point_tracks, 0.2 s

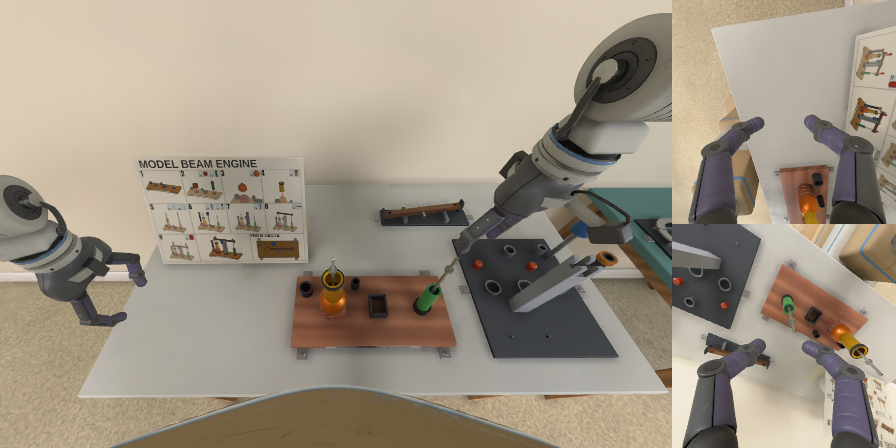R 218 22 374, -6 56 83, -89 34 -30, 42, tips 0 -30 146, 0 29 147. L -373 133 448, 0 62 78, 8 -78 62, 47, tips 0 32 146, 0 -31 147. Base. Head 0 52. Camera 1386, 0 -62 -79
0: (538.6, 182.4, 0.275)
1: (494.0, 230.5, 0.384)
2: (464.2, 245.0, 0.365)
3: (0.000, -0.030, 0.146)
4: (0.000, 0.029, 0.147)
10: (73.5, 263.9, 0.354)
11: (138.7, 279.7, 0.469)
12: (116.8, 315.4, 0.427)
13: (0.000, 0.032, 0.146)
14: (0.000, -0.031, 0.147)
base: (0.000, 0.000, 0.000)
head: (0.000, 0.900)

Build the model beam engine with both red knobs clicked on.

0: (575.1, 152.8, 0.272)
1: (520.0, 210.4, 0.380)
2: (496.3, 228.8, 0.356)
4: (0.000, 0.030, 0.147)
10: (73.8, 263.8, 0.354)
11: (138.9, 279.5, 0.469)
12: (117.1, 315.3, 0.427)
14: (0.000, -0.032, 0.147)
head: (-0.003, 0.900)
